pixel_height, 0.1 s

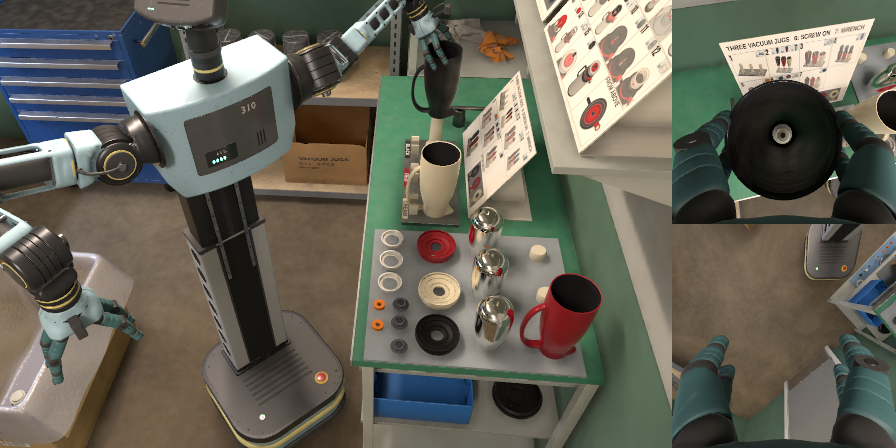R -424 788 495, 0 100 0, 81 0 58, 112, tips 19 -66 131, 19 66 131, -19 66 131, -19 -66 131. L 282 899 1552, 54 82 -18, -31 -1 -95, 103, tips 19 59 131, 19 -60 131, -19 -59 131, -19 59 131. Base. Camera 1284, -3 72 69, 100 4 0

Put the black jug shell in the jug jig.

R093346496500500500500 L441063349500500502485t498468502i503548498m503549498r503452498 B500500500
